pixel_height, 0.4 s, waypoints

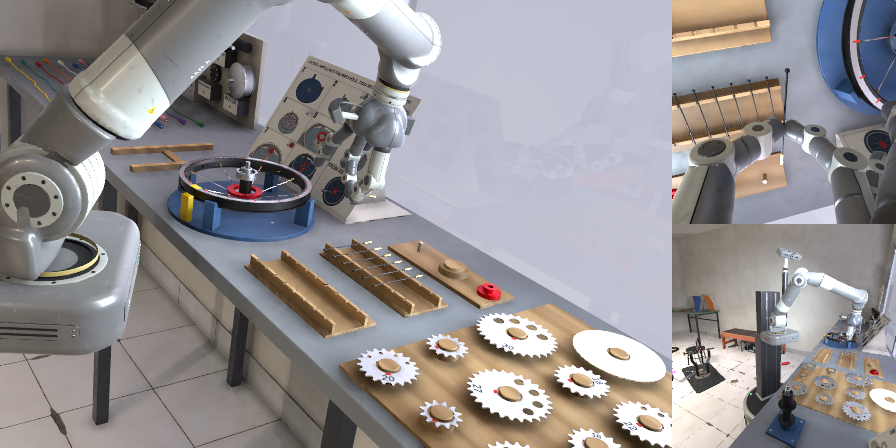R 98 417 1205, -17 98 8, -40 -14 91, 0, tips 0 -12 176, 30 105 171, 0 9 178, -30 110 169. Base. Camera 552, 6 38 92, 99 -15 0

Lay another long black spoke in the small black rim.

R304161136498514510500t500503498i500500500m500493497r500504497 B500500500
